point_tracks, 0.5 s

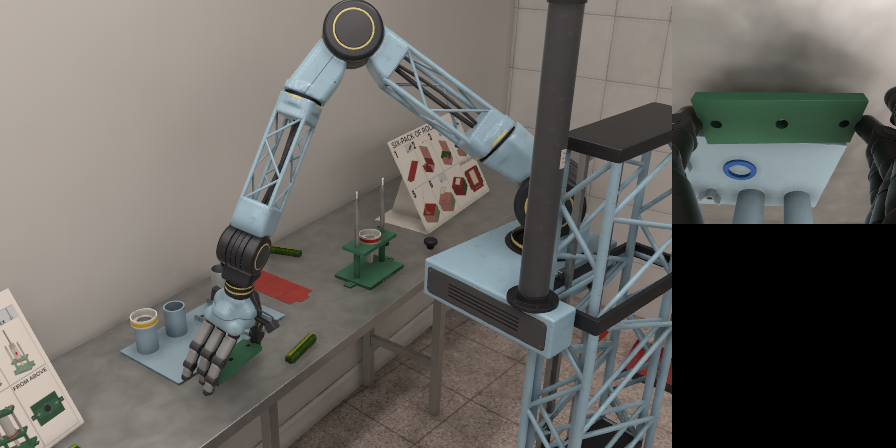R -225 283 1543, -17 85 50, -57 33 -75, 138, tips 0 -84 176, 30 96 176, 0 77 179, -30 96 176. Base. Camera 1729, -1 -91 -42
0: (234.9, 311.9, 1.483)
1: (253.4, 339.4, 1.602)
2: (203.1, 374.4, 1.483)
3: (0.000, -0.084, 0.176)
4: (0.030, 0.096, 0.176)
5: (0.000, 0.077, 0.179)
6: (-0.030, 0.096, 0.176)
base: (0.000, 0.000, 0.000)

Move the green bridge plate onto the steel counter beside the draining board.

0: (236.3, 315.2, 1.481)
1: (252.6, 344.2, 1.595)
2: (207.3, 376.2, 1.488)
3: (0.000, -0.065, 0.180)
4: (0.030, 0.095, 0.176)
5: (0.000, 0.050, 0.182)
6: (-0.030, 0.095, 0.176)
